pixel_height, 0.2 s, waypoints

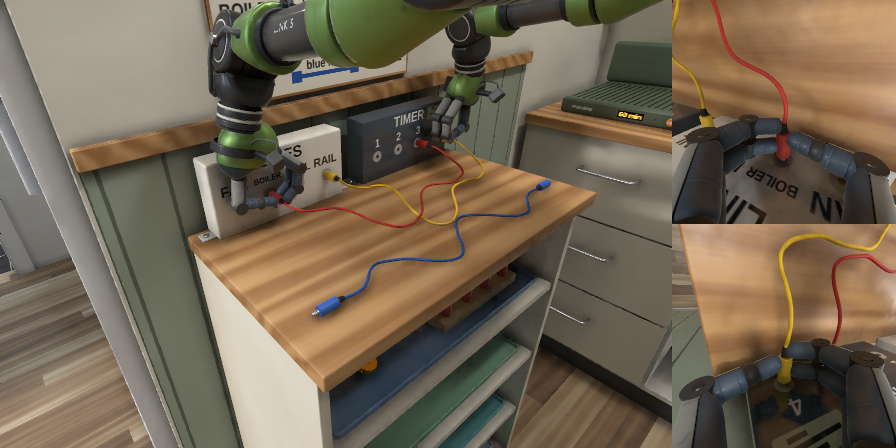R 222 290 833, -32 92 -25, -61 -40 -68, 5, tips 0 -11 126, 12 11 130, -12 12 131. L -98 290 575, 30 91 27, -75 41 -52, 5, tips 0 11 126, 12 -10 130, -12 -12 131. Base. Camera 332, -2 50 87, 100 4 0

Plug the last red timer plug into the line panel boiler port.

R442141042500500500495t500513492i500489493m500487492 L278200044500500500495t500488492i500511493m500513492 B500500501
